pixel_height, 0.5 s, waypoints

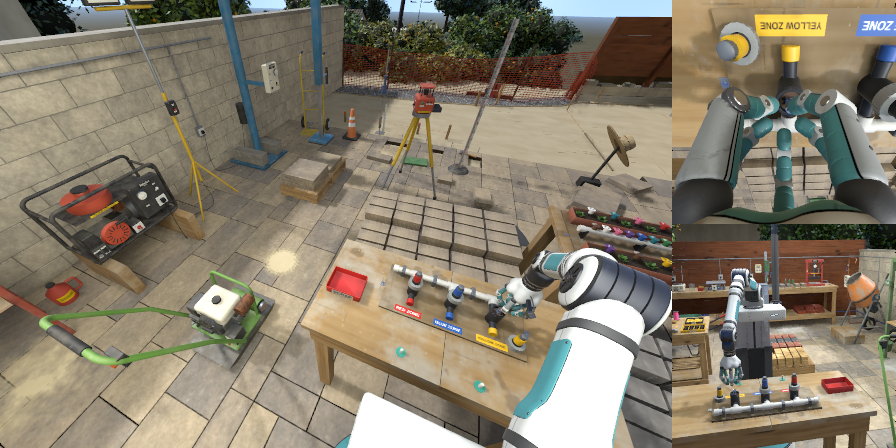R 638 849 450, 0 100 -1, -22 1 98, 28, tips 0 -22 145, 20 -6 145, 12 17 145, -13 18 145, -20 -6 145. Base. Camera 982, 0 69 72, 100 0 0

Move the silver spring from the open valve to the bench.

R505303132500500500505t500498502i503499502m502503502r498502501l497499502 B500500500
